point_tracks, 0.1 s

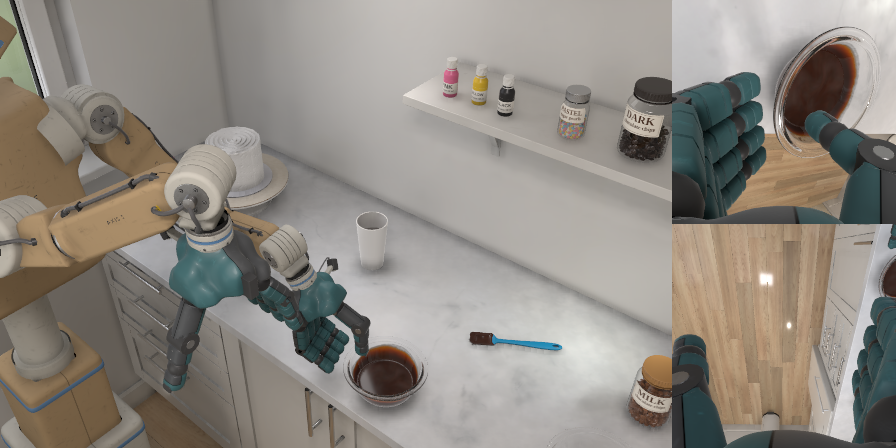R -156 162 1024, 3 80 60, 67 -46 58, 156, tips 0 -96 181, 43 93 184, 14 93 184, -14 93 184, -43 93 184. L 21 261 1506, 47 80 37, 80 -20 -57, 42, tips 0 36 180, 43 -32 183, 14 -32 183, -14 -32 183, -43 -32 183. Camera 1207, -3 -80 -60
0: (215.6, 272.3, 0.952)
1: (177.2, 371.1, 0.972)
2: (270.7, 303.4, 1.075)
3: (0.000, -0.096, 0.181)
4: (0.043, 0.093, 0.184)
5: (0.014, 0.093, 0.184)
6: (-0.014, 0.093, 0.184)
7: (-0.043, 0.093, 0.184)
10: (317.7, 303.2, 1.462)
11: (356.7, 344.7, 1.489)
12: (333.1, 347.8, 1.524)
13: (0.000, 0.036, 0.180)
14: (0.043, -0.032, 0.183)
15: (0.014, -0.032, 0.183)
16: (-0.014, -0.032, 0.183)
17: (-0.043, -0.032, 0.183)

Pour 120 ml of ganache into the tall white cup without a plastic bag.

0: (215.8, 272.2, 0.952)
1: (177.4, 371.0, 0.972)
2: (270.8, 303.4, 1.075)
10: (323.0, 314.4, 1.474)
11: (359.4, 355.6, 1.504)
12: (340.7, 358.0, 1.533)
13: (0.000, 0.028, 0.180)
14: (0.043, -0.024, 0.183)
15: (0.014, -0.024, 0.183)
16: (-0.014, -0.024, 0.183)
17: (-0.043, -0.024, 0.183)
